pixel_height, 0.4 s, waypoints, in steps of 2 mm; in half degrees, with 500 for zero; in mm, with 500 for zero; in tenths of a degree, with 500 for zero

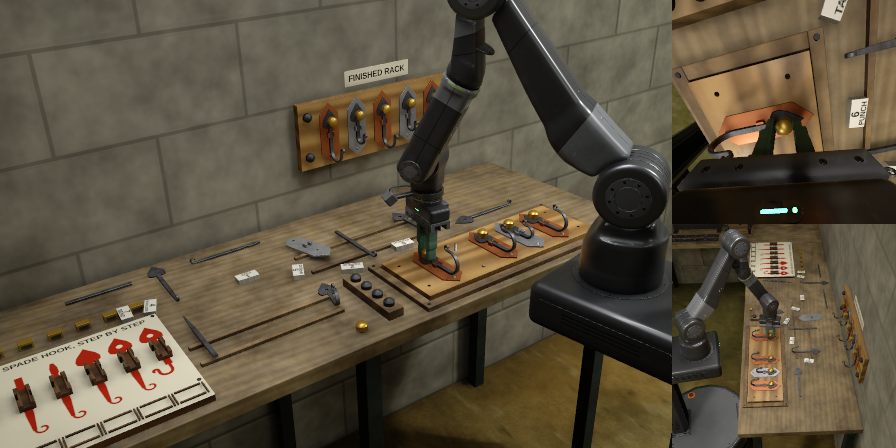R 162 727 1356, 0 100 0, -40 0 92, 24. Base. Camera 1572, -2 43 90, 100 5 0

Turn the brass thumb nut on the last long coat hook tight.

R426251422500574500515 B500500500
